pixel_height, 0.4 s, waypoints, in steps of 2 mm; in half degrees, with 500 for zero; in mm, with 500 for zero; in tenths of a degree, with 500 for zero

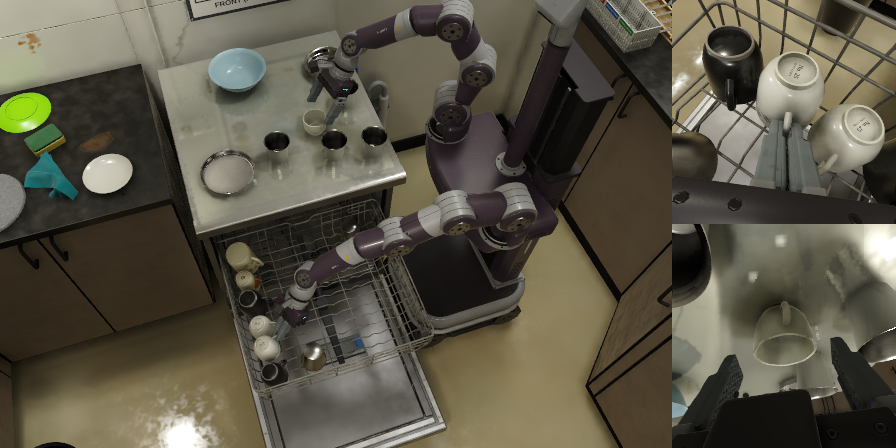R -48 1311 1205, -43 86 -26, 50 -1 -87, 90. L -171 1659 647, -41 78 -47, -67 9 73, 6. Base. Camera 2241, 0 85 53, 100 0 0

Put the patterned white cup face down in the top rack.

R314118449501500500500 L279336280500500500494 B500500500
